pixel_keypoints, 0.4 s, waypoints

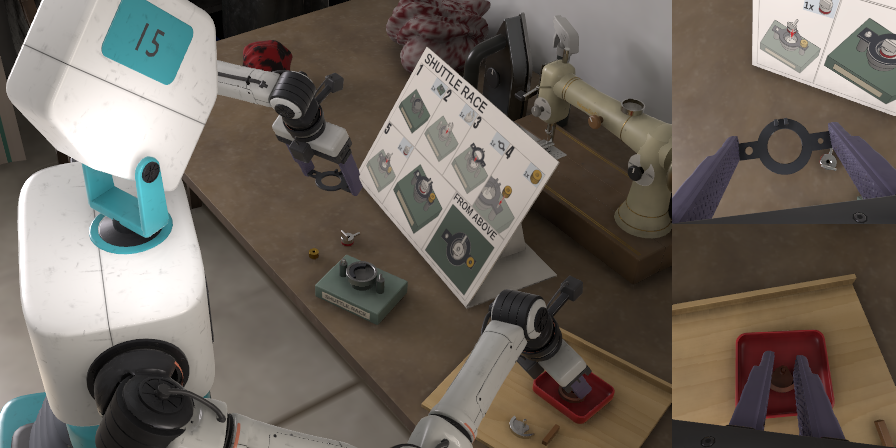R 371 246 1520, 48 48 74, 49 55 -67, 22. L -8 -86 1804, 24 48 85, 83 35 -43, 96. Camera 1189, 0 -77 -63

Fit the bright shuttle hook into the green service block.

R712681495723704501752749488 L478376500519443501471415499
